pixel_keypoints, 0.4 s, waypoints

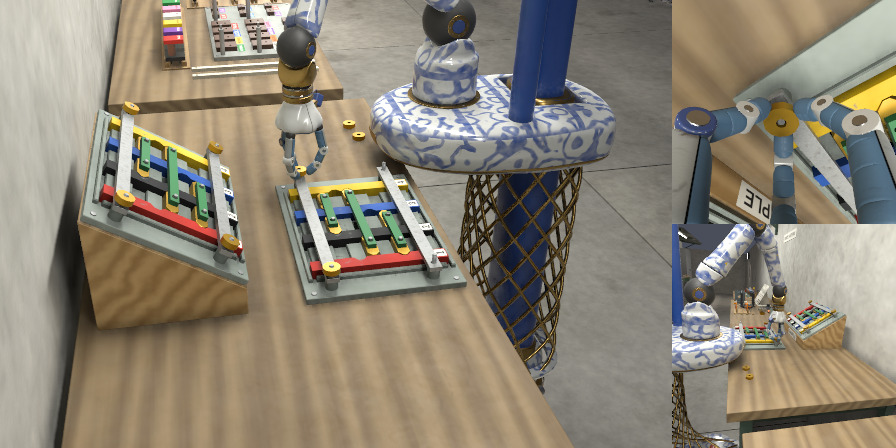R -72 -111 1626, 1 87 50, 61 40 -69, 23, tips 0 -21 146, 15 8 146, -17 10 146. Base. Camera 784, 0 -86 -51

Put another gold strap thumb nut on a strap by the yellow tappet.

R462335499466414497462423501t500514493i481492490m520489489 B500500500
